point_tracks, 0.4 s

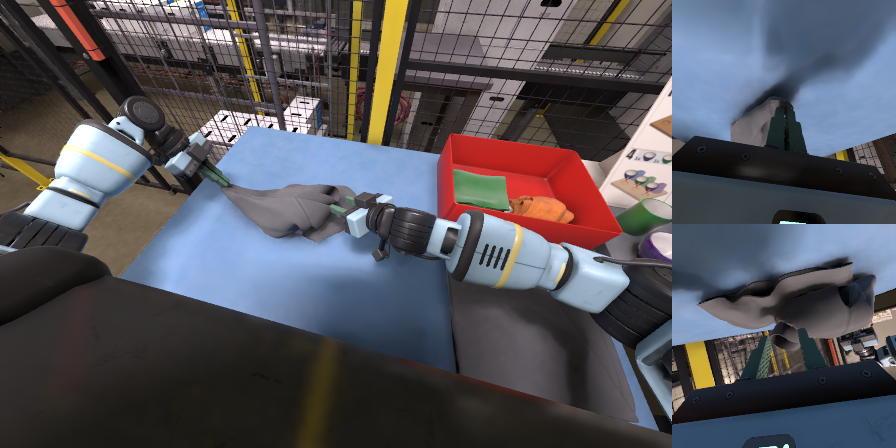R 16 -47 560, -57 -27 78, -79 46 -41, 39. L -315 -119 625, 51 53 68, 21 -84 49, 3. Base. Head 14 54. Camera 500, 0 -58 -81
0: (375.4, 216.3, 0.467)
1: (350.3, 199.3, 0.572)
2: (332.1, 209.4, 0.548)
10: (180.1, 148.1, 0.543)
11: (224.1, 177.4, 0.631)
12: (220.3, 183.6, 0.620)
base: (0.000, 0.000, 0.000)
head: (0.251, 0.951)

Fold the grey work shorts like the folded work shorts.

0: (371.9, 208.8, 0.483)
1: (345.0, 196.6, 0.587)
2: (327.9, 203.8, 0.557)
10: (180.3, 148.0, 0.543)
11: (224.4, 177.0, 0.632)
12: (220.2, 184.0, 0.619)
